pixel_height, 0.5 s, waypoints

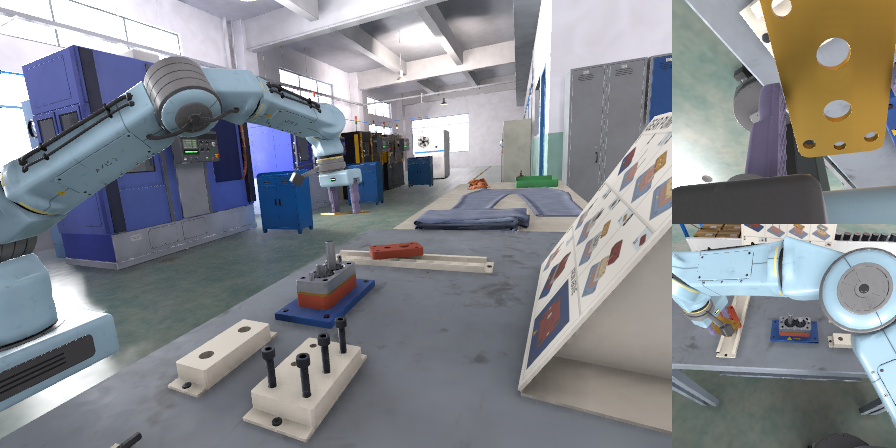R -6 112 834, 8 100 0, 67 -5 -74, 58. Camera 237, -1 18 98, 100 8 0

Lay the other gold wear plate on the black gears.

R315213144510468498490
